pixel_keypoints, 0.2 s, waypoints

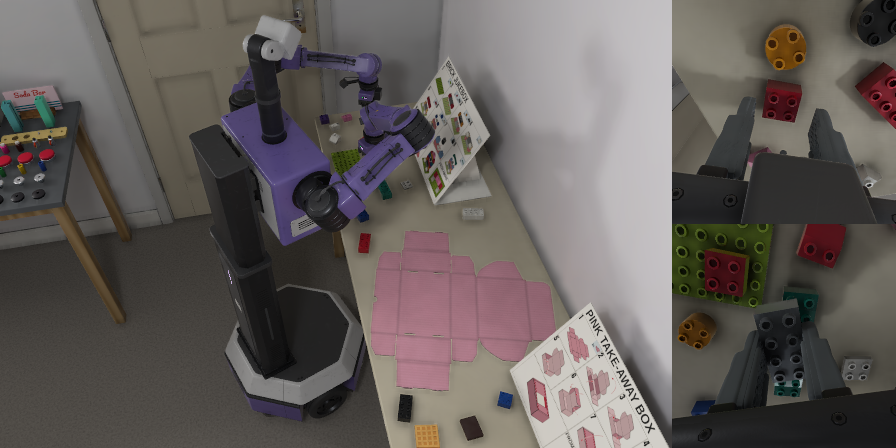R 127 -187 2068, 5 67 74, 85 -42 32, 30. L 119 -398 2281, 5 67 74, -30 72 -62, 47. Base. Camera 1479, -5 -67 -74

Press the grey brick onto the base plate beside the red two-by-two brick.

R521358517517402519528397514 L531294500 B500500500
